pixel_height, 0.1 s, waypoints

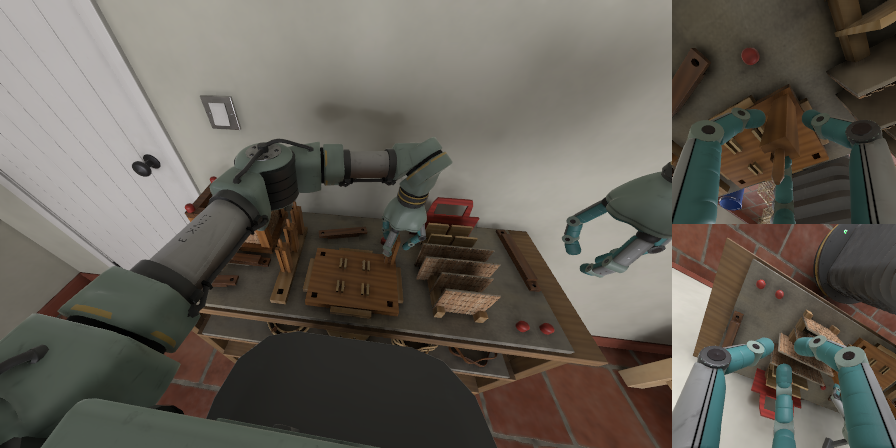R 416 303 216, 0 100 0, -99 0 13, 26, tips 0 -21 146, 18 10 146, -18 10 146. L 151 457 371, -5 100 0, 99 5 -12, 44, tips 0 30 147, 26 -15 147, -26 -15 147. Base. Camera 569, 0 72 70, 100 0 0

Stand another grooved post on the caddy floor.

R590257266500500500501t500501499i500500500m500500500 L396233152500501500499t500500500i500500500m500500500 B500500500
